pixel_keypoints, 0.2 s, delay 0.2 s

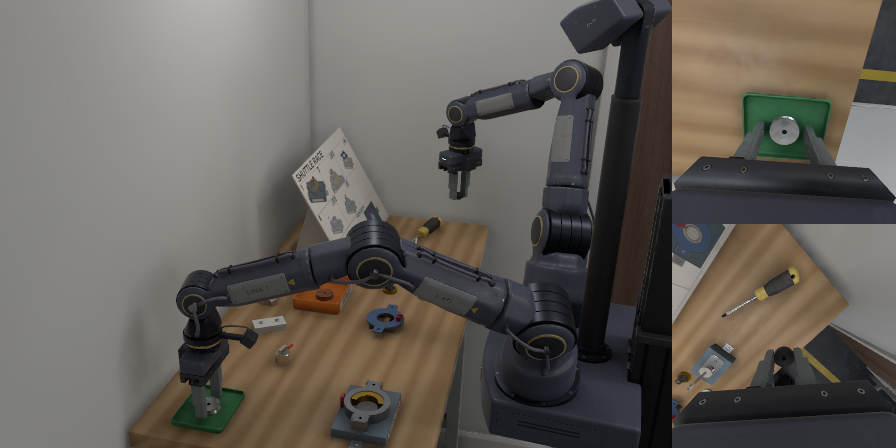R 325 -81 2027, 1 92 40, 84 -22 49, 26. L -235 326 1415, 1 91 40, -27 39 -88, 56. Base. Camera 1737, 0 -92 -40

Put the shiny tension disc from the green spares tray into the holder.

R623389500615455501626450499 L369681501367775509379750494 B500500500
